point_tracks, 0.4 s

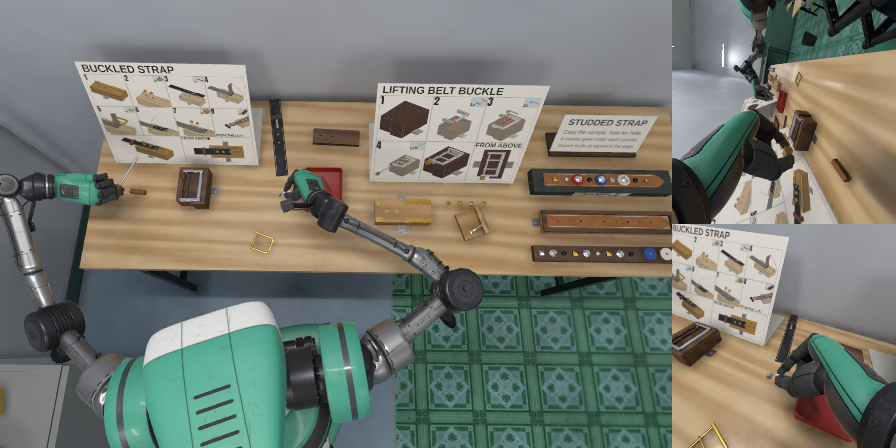R -129 -85 1118, -53 20 82, -5 -98 20, 0, tips 15 41 125, 16 56 126, 6 44 66, -10 41 59, -22 41 54. L -568 -91 1083, 35 -27 90, -92 -30 26, 3, tips 15 -35 124, 16 -60 124, 6 -45 62, -10 -43 56, -22 -42 51. Base. Camera 1149, 1 -28 -96
0: (308.3, 178.1, 1.019)
1: (286.7, 194.6, 1.116)
2: (286.5, 187.4, 1.120)
3: (0.015, 0.041, 0.125)
4: (0.016, 0.056, 0.126)
5: (0.006, 0.044, 0.066)
6: (-0.010, 0.041, 0.059)
7: (-0.022, 0.041, 0.054)
10: (72.5, 197.6, 0.975)
11: (111.3, 186.4, 1.086)
12: (118.2, 188.8, 1.080)
13: (0.015, -0.035, 0.124)
14: (0.016, -0.060, 0.124)
15: (0.006, -0.045, 0.062)
16: (-0.010, -0.043, 0.056)
17: (-0.022, -0.042, 0.051)
base: (0.000, 0.000, 0.000)

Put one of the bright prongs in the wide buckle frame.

0: (266.5, 177.1, 1.023)
1: (248.4, 191.7, 1.121)
2: (248.7, 184.5, 1.125)
3: (0.016, 0.048, 0.123)
4: (0.017, 0.048, 0.124)
7: (-0.021, 0.040, 0.054)
10: (72.3, 197.5, 0.975)
11: (111.6, 186.3, 1.085)
12: (117.6, 188.5, 1.080)
13: (0.017, -0.049, 0.119)
14: (0.018, -0.047, 0.119)
15: (0.006, -0.045, 0.063)
16: (-0.010, -0.043, 0.055)
17: (-0.021, -0.042, 0.051)
